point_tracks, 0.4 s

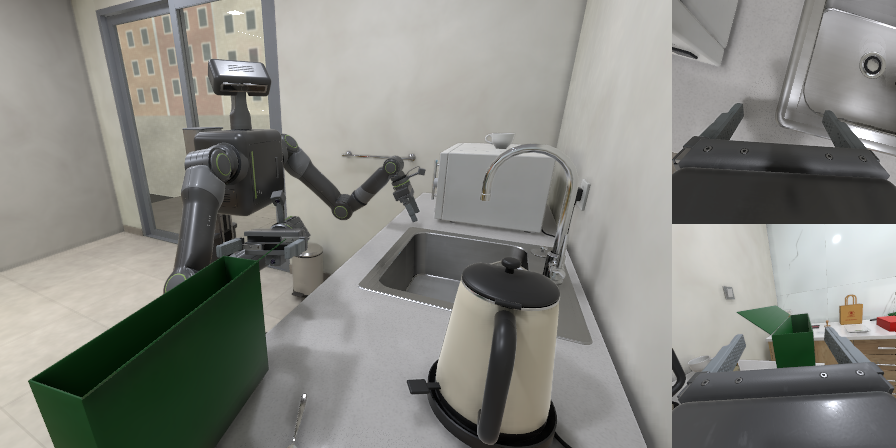R -137 46 546, -17 11 -98, -98 0 17, 110. L 311 -39 1259, 44 88 16, -30 31 -90, 110. Camera 1342, -1 -95 -32
0: (278.7, 238.7, 0.663)
1: (291.2, 250.7, 0.535)
2: (219.2, 249.5, 0.557)
10: (401.9, 185.5, 1.239)
11: (413.1, 218.1, 1.200)
12: (415.5, 208.6, 1.317)

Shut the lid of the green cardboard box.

0: (275.5, 240.0, 0.648)
1: (287.6, 252.7, 0.520)
2: (213.7, 251.5, 0.542)
10: (401.9, 185.5, 1.239)
11: (413.0, 218.0, 1.200)
12: (415.5, 208.7, 1.317)
